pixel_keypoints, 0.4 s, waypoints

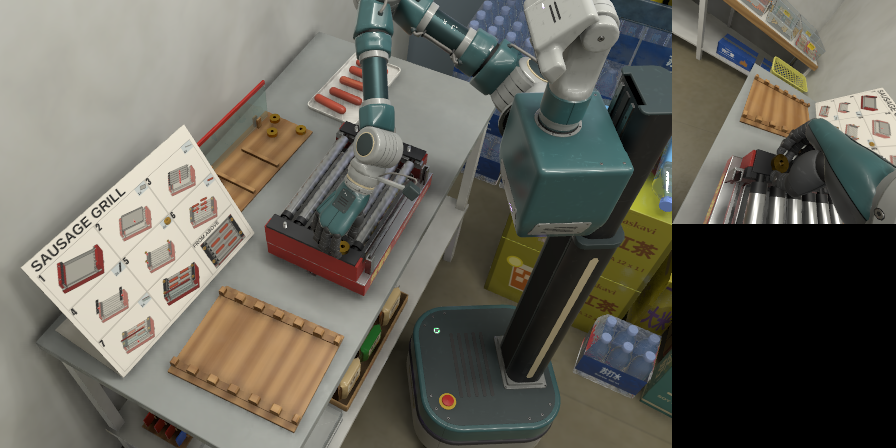R 13 45 1312, -2 61 79, -69 56 -45, 22, tips 16 27 125, 21 65 126, 4 62 126, -13 62 121, -27 65 109. Base. Camera 1196, 1 -61 -79

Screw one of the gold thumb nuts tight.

R507475501512531495499533507t500517495i499490497m501498498r500496501l500495500 B500500500
